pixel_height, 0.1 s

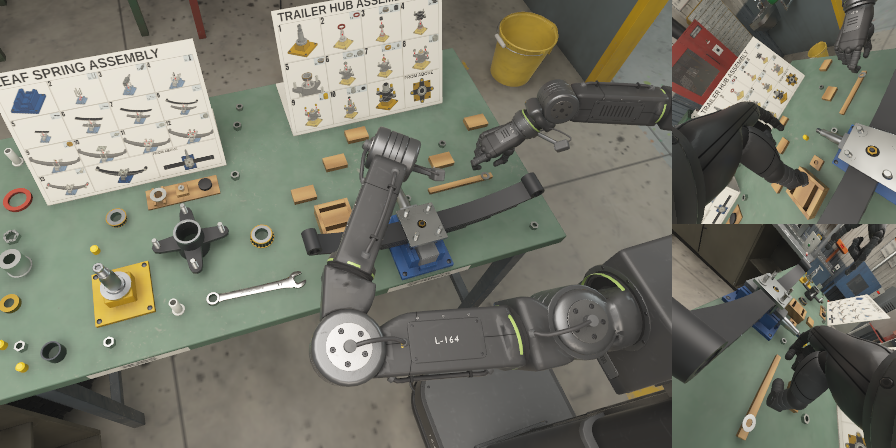R 368 883 640, -6 100 0, -95 -6 -30, 18, tips 14 18 91, 14 61 92, 5 37 63, -8 34 55, -18 33 50. L 130 755 534, 1 100 0, -14 0 -99, 45, tips 13 0 104, 13 -79 106, 6 -37 62, -8 -34 55, -18 -33 50. Base. Camera 988, 3 88 48, 100 -3 0

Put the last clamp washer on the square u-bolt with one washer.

R490162070499500499499t500500500i500500500m500500500r500500500l500500499 L390170233500500500499t500500500i500500500m500500499r500500499l500500500
